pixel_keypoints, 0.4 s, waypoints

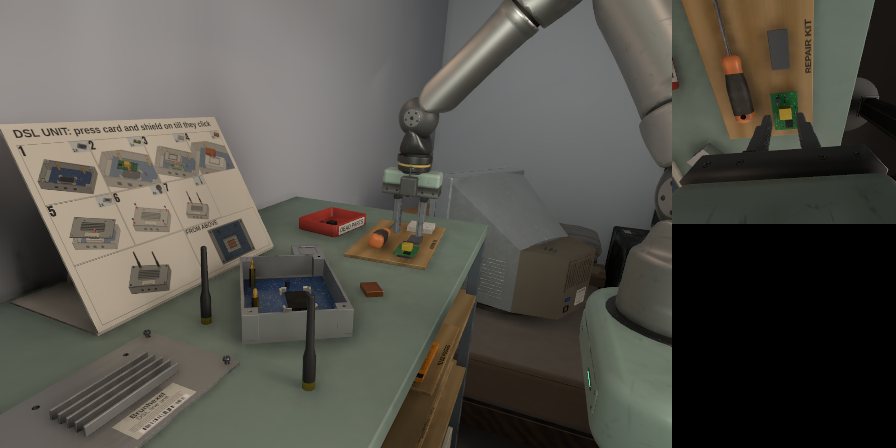R 149 9 930, -5 96 28, 93 14 -33, 35. Base. Camera 322, 4 -96 -28

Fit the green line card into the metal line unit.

R575442508558523507584529507
